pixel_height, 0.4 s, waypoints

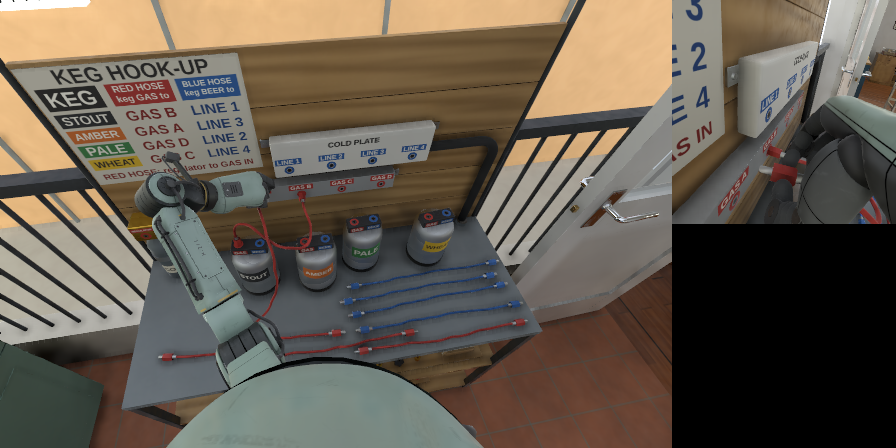R -208 601 582, 4 86 51, 96 -18 23, 6, tips 22 38 128, 24 72 131, 8 54 76, -14 51 68. Base. Camera 953, 0 78 63, 100 0 0

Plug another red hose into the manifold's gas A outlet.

R260210286490513498494t501511495i502488494m500500500r500500501 B500500501
